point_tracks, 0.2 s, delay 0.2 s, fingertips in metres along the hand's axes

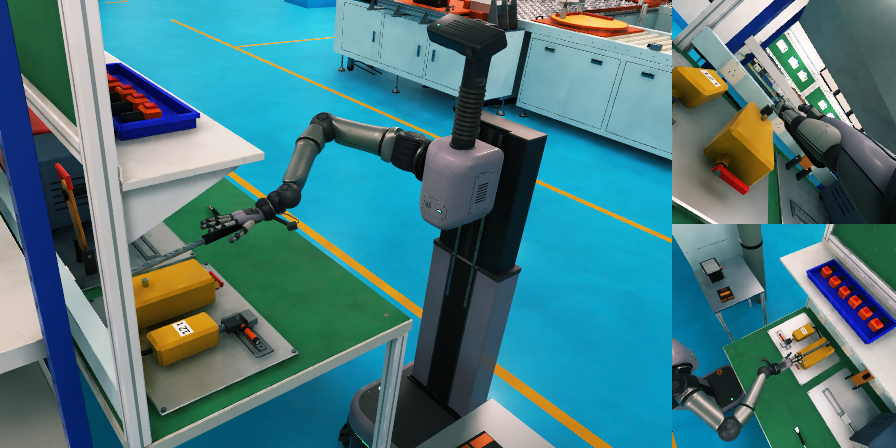R -276 53 1549, -50 85 17, -70 -27 -66, 41, tips 58 74 73, 29 122 78, 5 132 82, -19 124 79. Camera 956, 7 -87 -49
0: (251.1, 203.9, 1.528)
1: (238.8, 246.1, 1.569)
2: (219.8, 240.2, 1.529)
3 thumb: (0.058, 0.074, 0.073)
4 index: (0.029, 0.122, 0.078)
5 middle: (0.005, 0.132, 0.082)
6 ring: (-0.019, 0.124, 0.079)

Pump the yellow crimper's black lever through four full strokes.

0: (240.2, 175.6, 1.469)
1: (227.9, 220.3, 1.509)
2: (207.8, 213.6, 1.469)
3 thumb: (0.057, 0.074, 0.073)
4 index: (0.029, 0.123, 0.078)
5 middle: (0.004, 0.131, 0.082)
